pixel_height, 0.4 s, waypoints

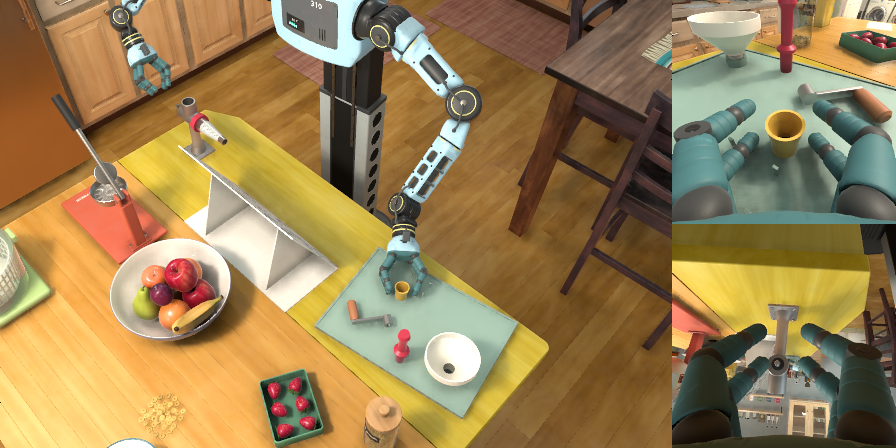R -531 1220 1538, 46 71 -54, 70 9 71, 30, tips 19 -23 131, 19 23 131, -19 23 131, -19 -23 131. L 179 1319 872, -6 30 -95, -100 0 6, 51, tips 19 34 131, 19 -34 131, -19 -33 131, -19 33 131. Base. Camera 1360, 1 77 63, 100 -1 0

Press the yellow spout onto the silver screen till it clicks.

R158085141500500500501t500500500i500500500m500500500r500500500 L401287042500500500467t500481497i500523496m500523496r500477496 B500500500
